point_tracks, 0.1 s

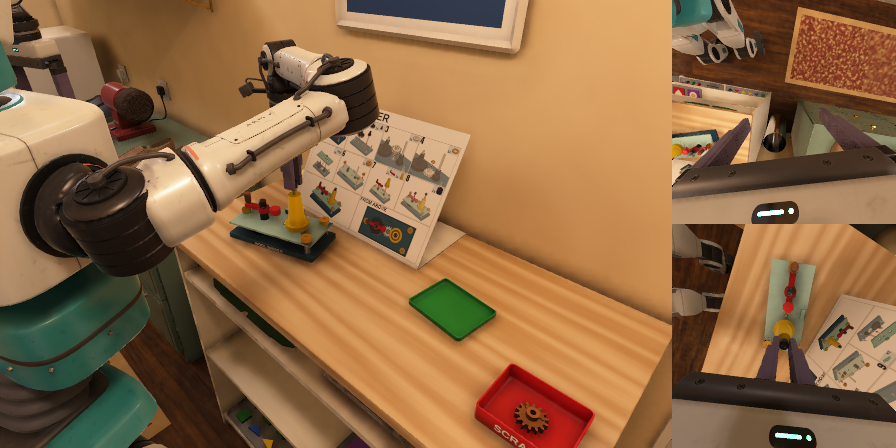R -94 -93 971, 3 84 54, 48 -49 73, 17. L -619 -230 982, 3 84 54, -89 -22 40, 128. Base. Camera 1454, -3 -84 -54
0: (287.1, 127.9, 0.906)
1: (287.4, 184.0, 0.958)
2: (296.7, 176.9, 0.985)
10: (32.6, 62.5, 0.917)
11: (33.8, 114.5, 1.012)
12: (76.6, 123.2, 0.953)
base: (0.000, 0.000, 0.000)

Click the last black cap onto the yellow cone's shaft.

0: (287.2, 128.9, 0.907)
1: (289.6, 183.2, 0.965)
2: (294.6, 179.3, 0.980)
